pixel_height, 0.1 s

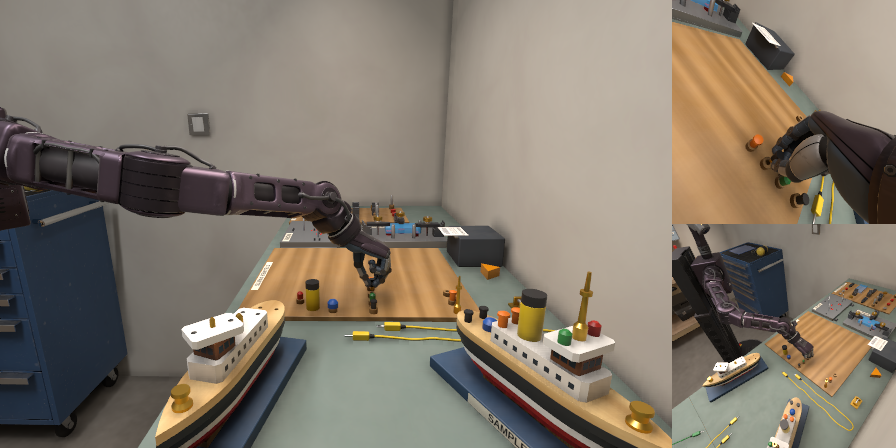R 68 310 725, 5 100 4, 97 -6 22, 2, tips 12 31 104, 20 48 106, 5 43 104, -8 34 51, -17 33 47. Base. Camera 357, 0 26 97, 100 1 0

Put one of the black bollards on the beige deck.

R368268073500500500498t502506498i499493498m500499500r500500498l500500498 B500500500
